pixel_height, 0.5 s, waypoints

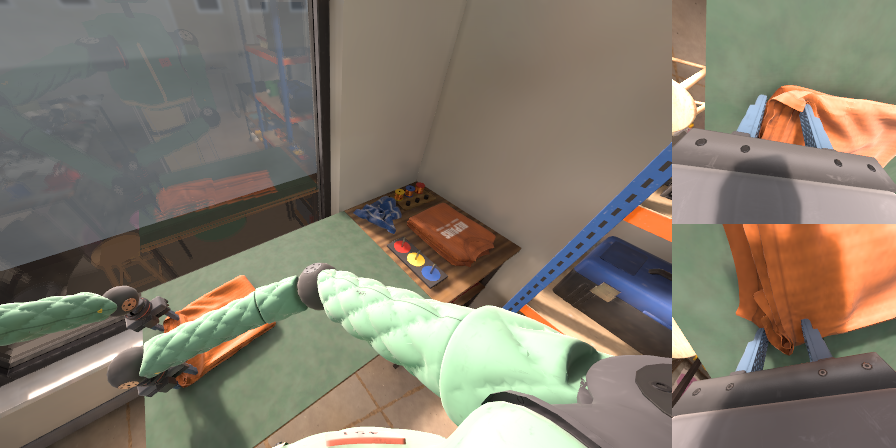R -464 860 205, 15 98 12, 76 -20 62, 46. L -607 859 379, 16 98 13, 76 -20 62, 46. Base. Head -12 43. Camera 879, 1 69 73, 100 -1 0

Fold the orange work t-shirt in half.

R185378014500500500500 L168322014500500500500 B500500500 E500500
